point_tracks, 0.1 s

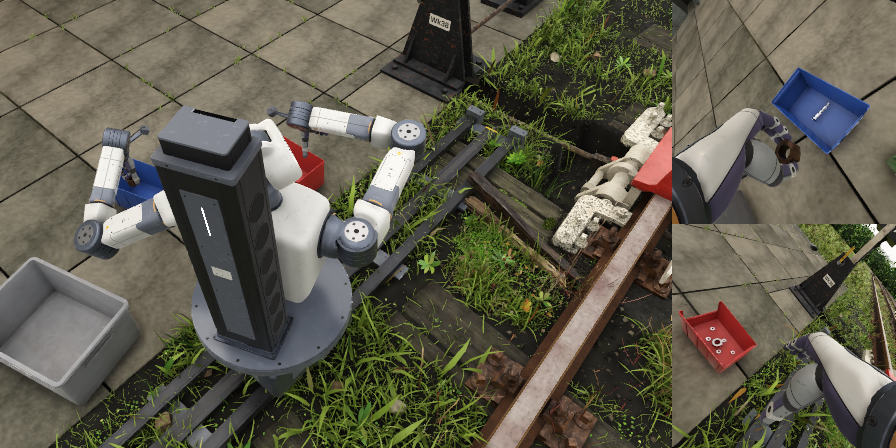R -78 -266 1755, 1 64 77, 35 -73 59, 96, tips 15 -12 123, 21 106 124, 4 106 125, -13 107 122, -28 104 102. L -693 -153 1826, 20 74 64, 72 33 -61, 32, tips 16 -22 124, 24 -69 125, 6 -68 125, -10 -43 56, -22 -42 51. Base. Camera 1560, -1 -63 -77
0: (309.3, 112.5, 1.663)
1: (304.3, 153.1, 1.721)
2: (317.5, 130.6, 1.790)
3: (0.015, -0.012, 0.123)
4: (0.021, 0.106, 0.124)
5: (0.004, 0.106, 0.125)
6: (-0.013, 0.107, 0.122)
7: (-0.028, 0.104, 0.102)
10: (115.2, 148.8, 1.750)
11: (135.2, 180.3, 1.810)
12: (127.9, 176.1, 1.842)
13: (0.016, -0.022, 0.124)
14: (0.024, -0.069, 0.125)
15: (0.006, -0.068, 0.125)
16: (-0.010, -0.043, 0.056)
17: (-0.022, -0.042, 0.051)
base: (0.000, 0.000, 0.000)

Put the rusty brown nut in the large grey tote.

0: (309.3, 112.6, 1.662)
1: (304.2, 153.2, 1.721)
2: (317.5, 130.6, 1.789)
10: (115.3, 148.8, 1.750)
11: (134.1, 179.7, 1.815)
12: (128.9, 176.7, 1.838)
13: (0.018, -0.043, 0.119)
14: (0.022, -0.059, 0.123)
15: (0.006, -0.058, 0.122)
17: (-0.022, -0.042, 0.050)
base: (0.008, -0.004, 0.130)
